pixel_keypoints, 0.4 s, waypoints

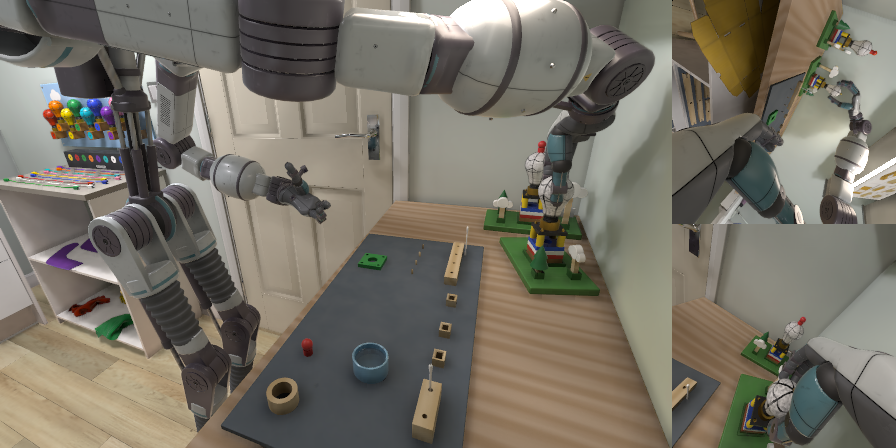R 432 -69 684, 8 92 39, 46 -38 80, 63, tips 21 16 153, 34 99 155, 9 99 155. L -76 -94 907, 6 -27 -96, -64 -75 17, 119, tips 21 14 152, 30 -130 154, 6 -130 154. Base. Camera 415, -7 -91 -40

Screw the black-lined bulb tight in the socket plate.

R729353499718454508716438492t500505500i500492500m500491500 L471467500t500500500 B500500500
